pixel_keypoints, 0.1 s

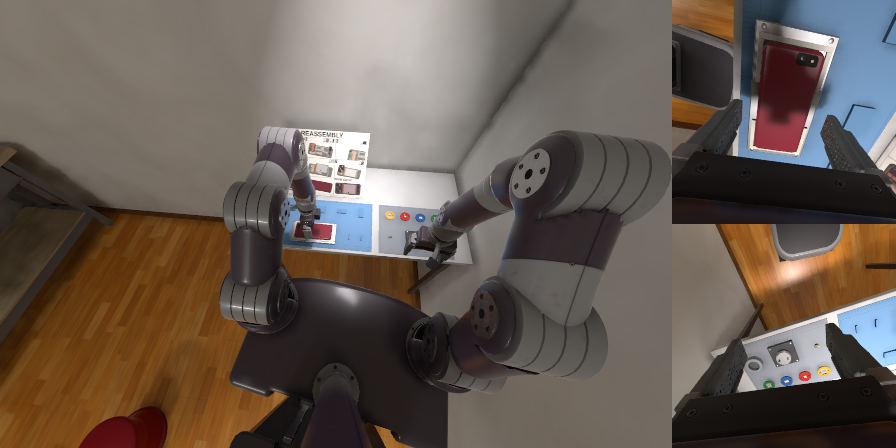R 271 93 695, 0 49 87, -97 -22 13, 94. L -106 6 946, 0 49 87, 10 -87 49, 94. Base. Camera 897, 0 -49 -87

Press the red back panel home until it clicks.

R601519497604551498567538498 L462470449468478456464515453 B500500500
